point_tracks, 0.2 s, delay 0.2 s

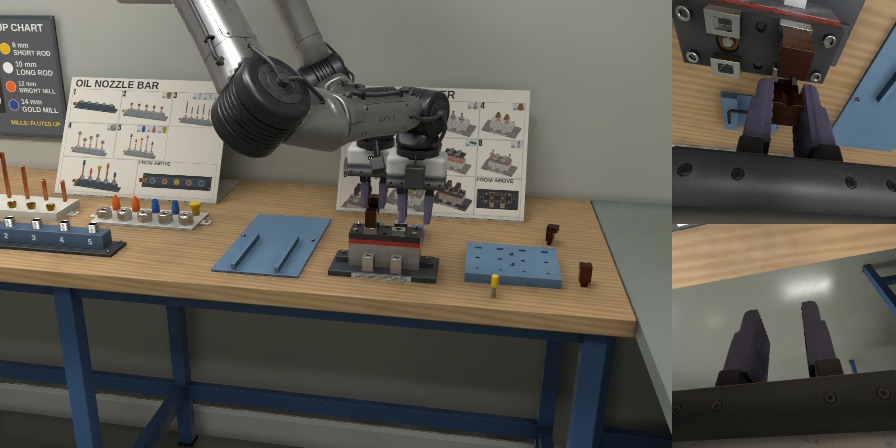R 133 -18 1224, 0 93 35, 98 7 -18, 30. L 72 -47 1369, 0 94 35, -98 -7 18, 20. Base. Camera 573, 0 -93 -36
0: (417.2, 142.6, 1.182)
1: (399.5, 211.4, 1.229)
2: (429.2, 213.4, 1.220)
10: (374.6, 135.4, 1.326)
11: (363.1, 197.5, 1.372)
12: (384.1, 198.8, 1.365)
base: (0.000, 0.000, 0.000)

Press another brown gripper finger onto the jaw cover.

0: (417.2, 142.6, 1.182)
1: (399.5, 211.4, 1.229)
2: (429.1, 213.4, 1.220)
10: (374.0, 136.3, 1.327)
11: (367.7, 198.7, 1.370)
12: (378.2, 199.4, 1.367)
